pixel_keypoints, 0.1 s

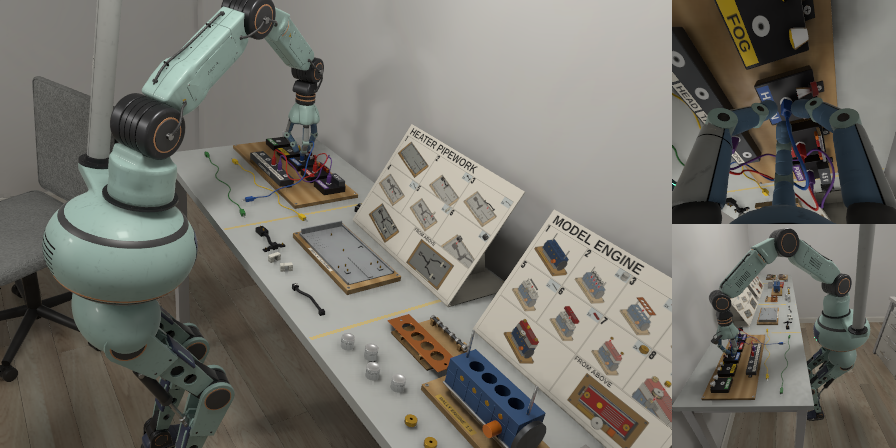R -106 -232 1924, -9 87 48, 95 22 -21, 18, tips 0 -17 147, 15 9 146, -14 8 147. Base. Camera 807, 9 -87 -48

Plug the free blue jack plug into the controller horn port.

R468325496458378497473383496t500496500i503502500m496502500
